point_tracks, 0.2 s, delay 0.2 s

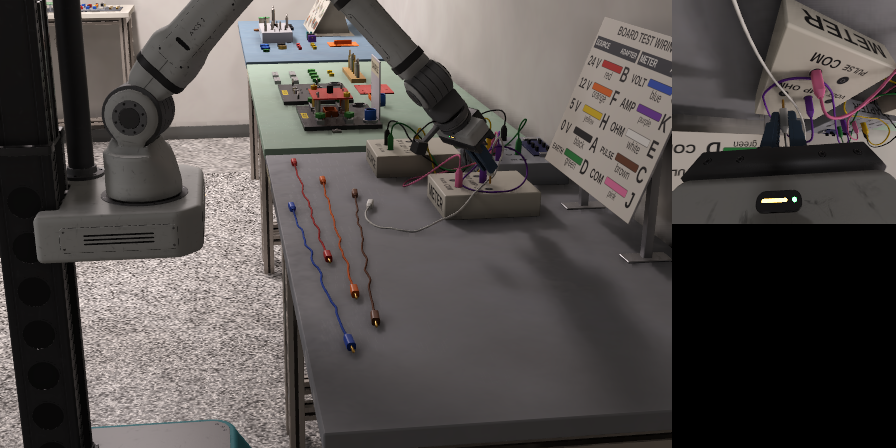R 291 -114 1873, 56 61 56, -52 -26 81, 11. Base. Camera 590, -1 -95 -32
0: (455.7, 121.7, 1.806)
1: (491.4, 165.4, 1.861)
2: (480.8, 162.0, 1.886)
base: (0.000, 0.000, 0.000)

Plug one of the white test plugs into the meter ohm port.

0: (454.5, 126.9, 1.811)
1: (488.3, 169.7, 1.870)
2: (481.5, 167.4, 1.886)
